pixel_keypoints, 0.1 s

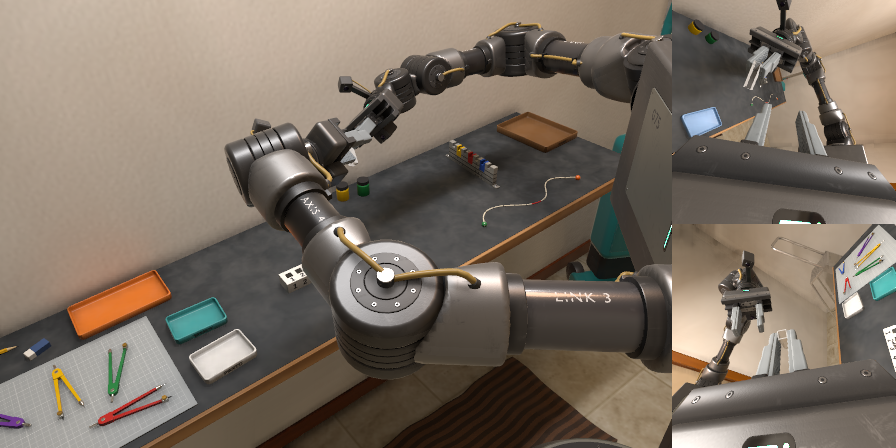R 27 -139 992, -44 60 -67, -55 40 73, 12. L 30 -120 886, 59 -26 76, 53 -60 -61, 36. Camera 752, -8 -80 -59

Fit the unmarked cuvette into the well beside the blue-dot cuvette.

R528358487500422512492427510 L464410473523370475504407476
